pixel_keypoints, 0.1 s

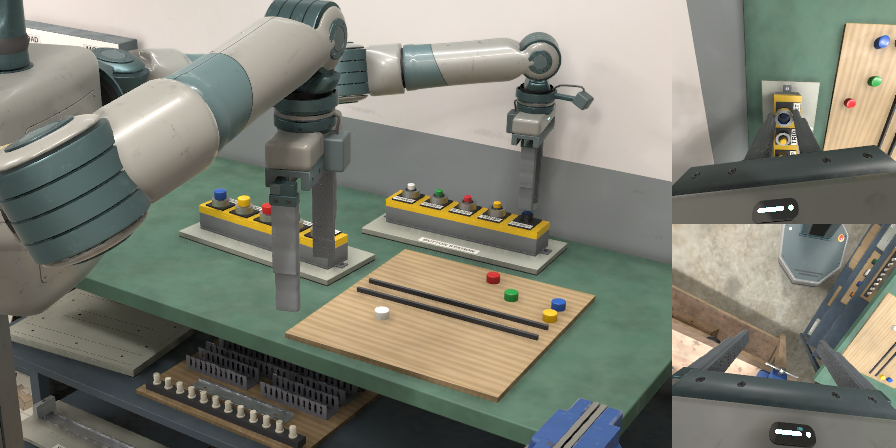R -32 51 1211, 0 92 38, 25 -37 89, 128. L 342 -44 1985, 0 92 38, -38 35 -85, 32. Base. Camera 820, 0 -92 -38

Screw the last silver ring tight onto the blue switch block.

R469413500450613500488530500 L694378503688476510691470496 B500500500
